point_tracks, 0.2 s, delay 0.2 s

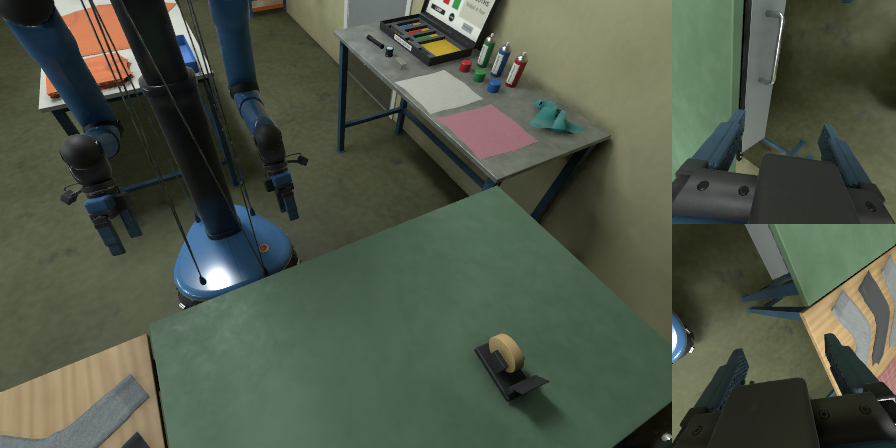R -513 41 855, 20 90 40, 13 38 -92, 92. L -142 -37 1047, 21 90 37, -39 -27 88, 88. Base. Camera 1007, 2 -63 -78
0: (103.0, 194.1, 0.807)
1: (134.7, 230.6, 0.906)
2: (115.5, 249.8, 0.804)
10: (276.9, 172.2, 1.003)
11: (283.1, 206.4, 1.095)
12: (292.9, 215.1, 1.000)
base: (0.000, 0.000, 0.000)

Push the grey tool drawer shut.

0: (103.2, 194.3, 0.808)
1: (134.9, 230.8, 0.907)
2: (115.7, 250.0, 0.804)
10: (279.0, 156.3, 0.978)
11: (284.4, 192.1, 1.074)
12: (295.6, 200.5, 0.975)
